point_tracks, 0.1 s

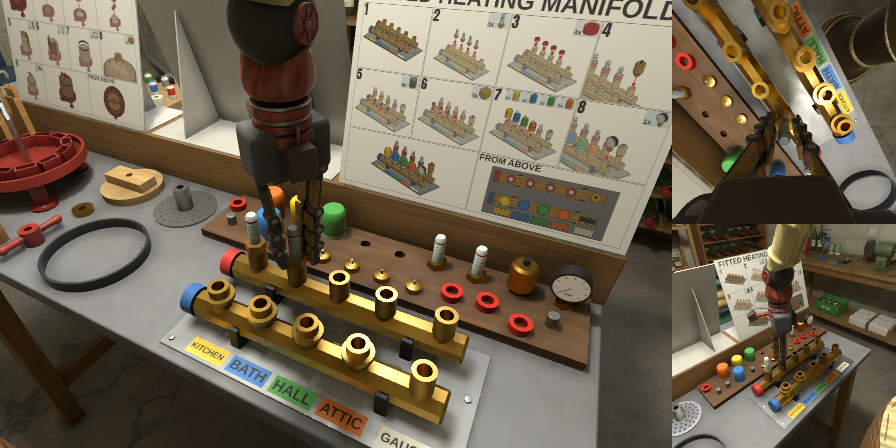R -54 33 563, 1 80 60, -86 32 -40, 25. Base. Camera 1322, -2 -80 -60
0: (286.1, 167.6, 0.490)
1: (309.1, 242.1, 0.572)
2: (278.0, 254.0, 0.553)
base: (0.000, 0.000, 0.000)

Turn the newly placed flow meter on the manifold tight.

0: (286.3, 167.4, 0.489)
1: (312.9, 240.7, 0.573)
2: (274.1, 255.5, 0.550)
